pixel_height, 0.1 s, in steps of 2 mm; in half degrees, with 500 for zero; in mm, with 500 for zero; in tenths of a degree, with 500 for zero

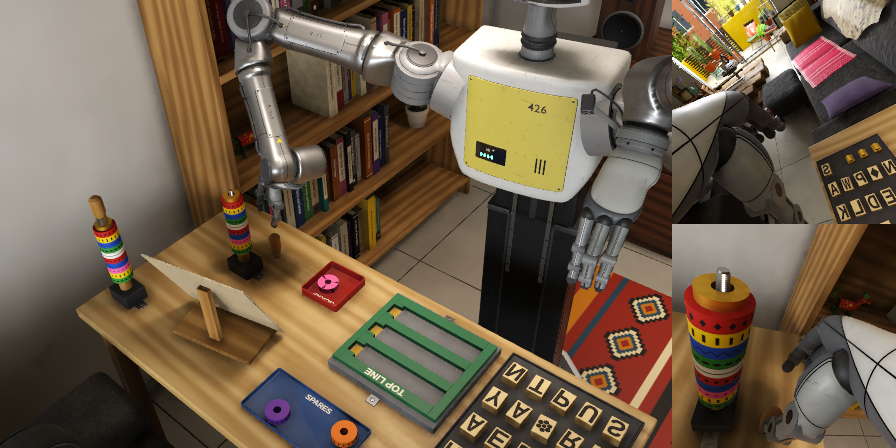R -240 1041 1324, -26 96 -12, -48 -2 88, 38, tips 13 14 134, 16 88 136, 7 47 80, -11 44 71. L 318 651 710, 0 100 0, 55 0 83, 104, tips 9 10 133, 25 -112 135, 6 -113 135, -11 -113 131. Base. Camera 1990, -4 63 77, 100 7 0

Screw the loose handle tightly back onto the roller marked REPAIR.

R267214471508492485499t500500500i500499500m500500499r500500499 L593249670 B500500500
